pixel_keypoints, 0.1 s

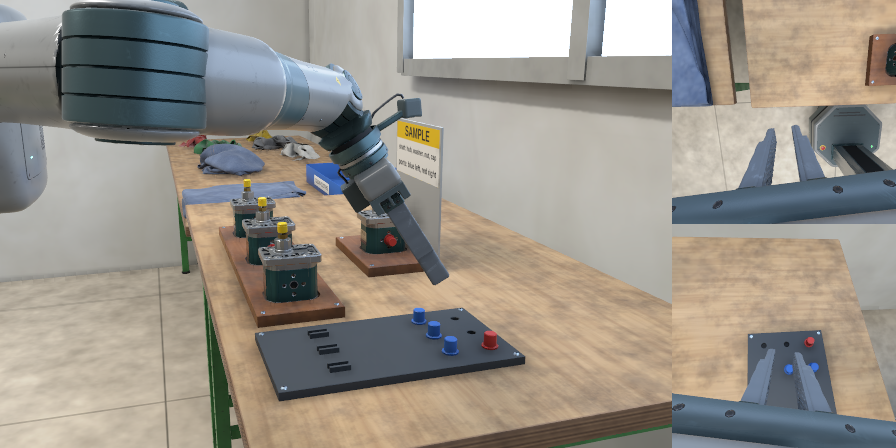R 128 58 848, 54 80 25, 7 25 -97, 28. L -382 -234 1562, 1 97 25, 38 23 -90, 25. Base. Camera 368, -1 -97 -25

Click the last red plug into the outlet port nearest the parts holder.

R564488461617573471631591470 L339280500 B500500500
